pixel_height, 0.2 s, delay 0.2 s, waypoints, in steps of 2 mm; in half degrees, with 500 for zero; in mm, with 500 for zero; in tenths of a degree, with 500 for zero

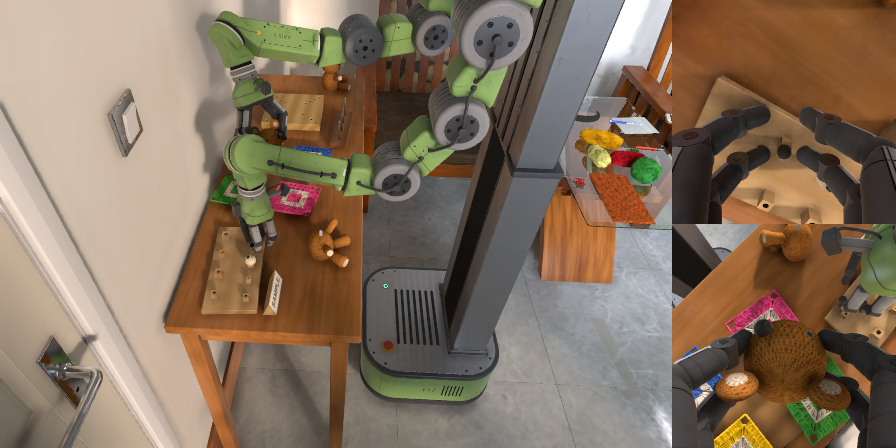R -153 661 970, 31 89 -34, -74 0 -67, 47, tips 19 -30 146, 18 33 146, -18 32 145, -18 -30 145. L -172 827 792, 0 100 0, 52 0 -85, 22, tips 18 19 147, 18 -19 146, -18 -19 146, -18 19 146. Base. Camera 1643, 1 70 72, 100 -2 0

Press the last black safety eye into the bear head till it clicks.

R268139491500501500485t498546473i506438460m506439462r506559458 L258239407500500501489t500493500i500506500m500504500r500496500 B499500500
